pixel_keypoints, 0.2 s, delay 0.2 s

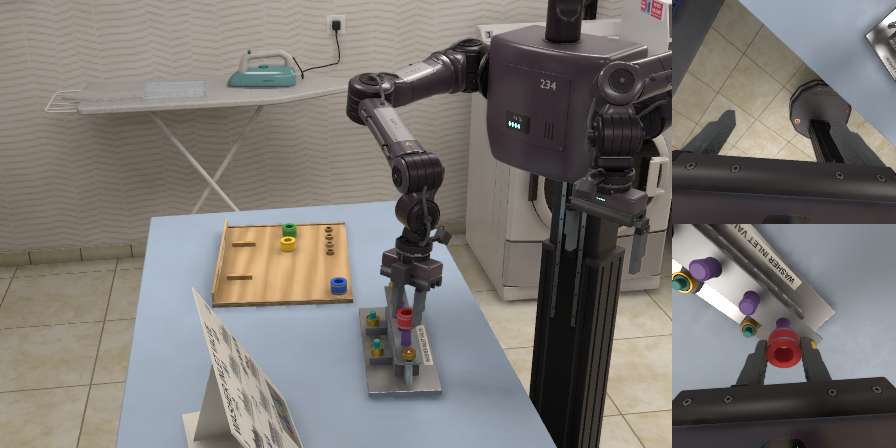R 136 175 1694, -7 95 32, 76 26 -60, 36. L 443 50 1470, 2 91 42, -67 -30 68, 110. Base. Camera 1861, -2 -91 -42

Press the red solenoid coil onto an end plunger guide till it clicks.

R575555502560635501579647504 L771444500 B500500500
